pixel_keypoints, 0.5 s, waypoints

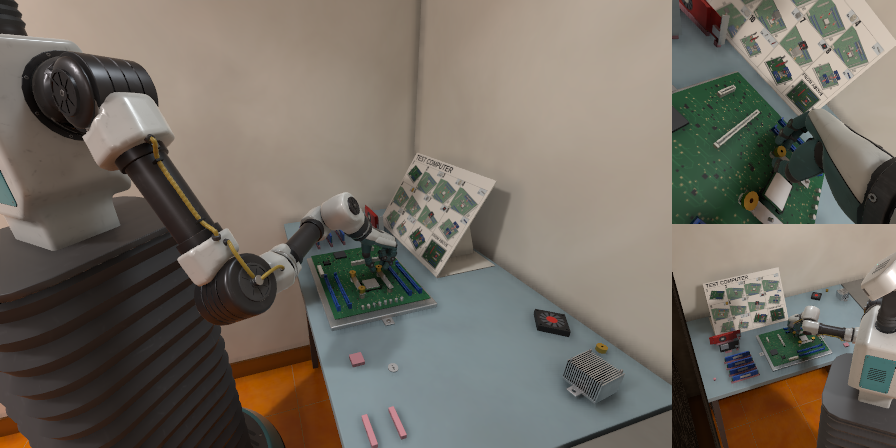R 116 114 844, 9 91 41, 88 -27 40, 20, tips 15 30 124, 24 64 126, 6 65 126, -10 40 62, -21 40 56. Base. Camera 510, -6 -91 -41

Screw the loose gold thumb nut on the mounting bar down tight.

R541502497541565493542556507t500500500i500499500m500500500r500500504l500500503 B500500500
